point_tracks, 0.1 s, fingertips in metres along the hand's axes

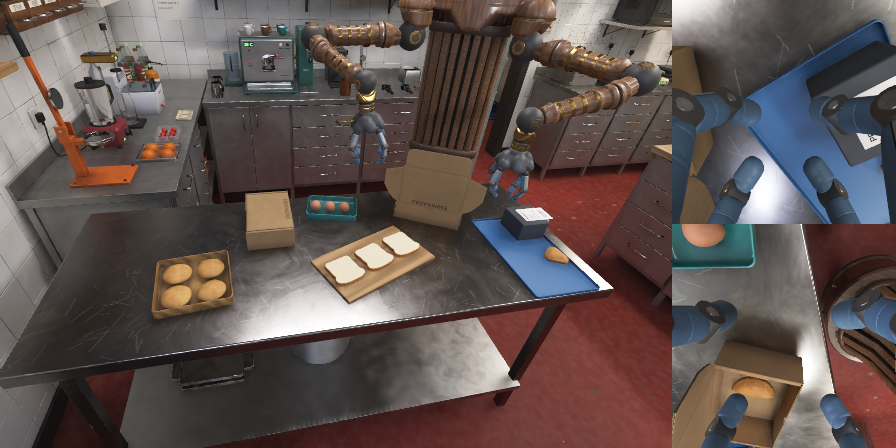R 133 -279 1468, 9 83 55, 75 -42 51, 109, tips 0 -64 179, 65 0 179, 0 64 179, -64 0 179. L 637 -121 1383, -5 81 59, 90 -22 37, 62, tips 0 42 178, 39 0 177, 0 -40 177, -39 0 177. Base. Camera 1723, 4 -81 -59
0: (366.5, 125.0, 1.402)
1: (356.5, 159.3, 1.435)
2: (378.8, 148.9, 1.501)
3 thumb: (0.000, -0.064, 0.179)
4 index: (0.065, 0.000, 0.179)
5 middle: (0.000, 0.064, 0.179)
6 ring: (-0.064, 0.000, 0.179)
10: (512.5, 162.7, 1.312)
11: (509.8, 189.2, 1.398)
12: (494.0, 193.2, 1.368)
13 thumb: (0.000, 0.042, 0.178)
14 index: (0.039, 0.000, 0.177)
15 middle: (0.000, -0.040, 0.177)
16 ring: (-0.039, 0.000, 0.177)
base: (0.000, 0.000, 0.000)

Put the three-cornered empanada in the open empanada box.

0: (366.5, 125.0, 1.402)
1: (356.4, 159.4, 1.435)
2: (378.8, 148.9, 1.502)
3 thumb: (0.000, -0.065, 0.179)
5 middle: (0.000, 0.065, 0.179)
6 ring: (-0.065, 0.000, 0.179)
10: (527.9, 167.6, 1.289)
11: (525.1, 194.1, 1.376)
12: (507.5, 198.4, 1.345)
13 thumb: (0.000, 0.045, 0.179)
14 index: (0.044, 0.000, 0.179)
15 middle: (0.000, -0.045, 0.179)
16 ring: (-0.045, 0.000, 0.179)
